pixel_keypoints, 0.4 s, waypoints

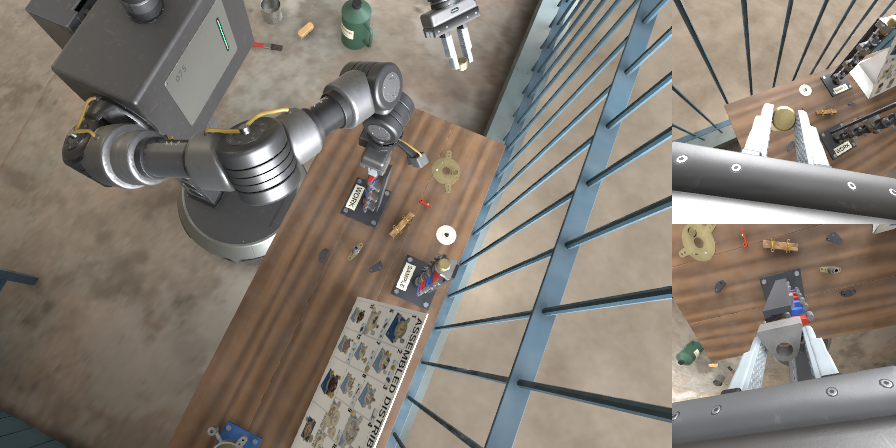R 92 -137 1008, 0 26 97, -42 88 -23, 41. L 276 -360 1007, 37 81 46, -87 48 -13, 25. Base. Camera 2016, 0 -25 -97

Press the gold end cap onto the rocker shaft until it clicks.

R545378526544398522535427524 L609172500620258502627252499 B500500500
